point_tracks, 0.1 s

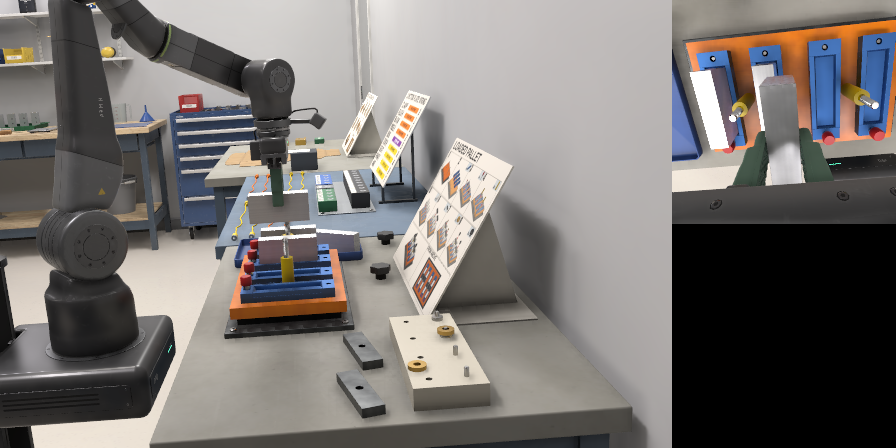R -110 -49 1378, 6 97 24, 4 23 -97, 28. Base. Camera 454, -6 -97 -23
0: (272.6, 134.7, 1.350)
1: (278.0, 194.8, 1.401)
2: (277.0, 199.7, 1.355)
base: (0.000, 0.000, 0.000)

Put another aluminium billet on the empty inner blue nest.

0: (277.5, 154.6, 1.315)
1: (282.7, 216.3, 1.360)
2: (282.1, 220.5, 1.325)
